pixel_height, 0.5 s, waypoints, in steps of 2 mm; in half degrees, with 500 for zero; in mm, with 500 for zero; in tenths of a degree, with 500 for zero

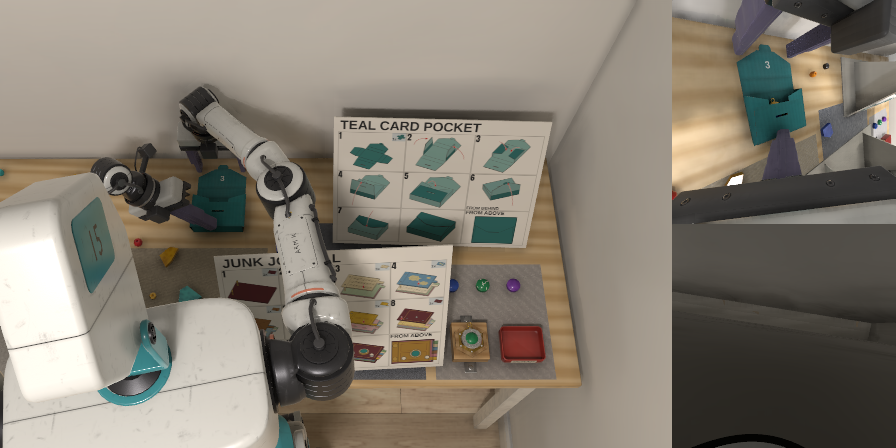R -270 1329 788, 0 100 8, 100 0 1, 88. L -281 1311 634, 57 82 2, 82 -57 0, 0. Base. Camera 2151, -1 90 43, 100 1 0

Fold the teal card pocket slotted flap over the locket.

R221169406501500500500 L209223418500500501501 B499500500
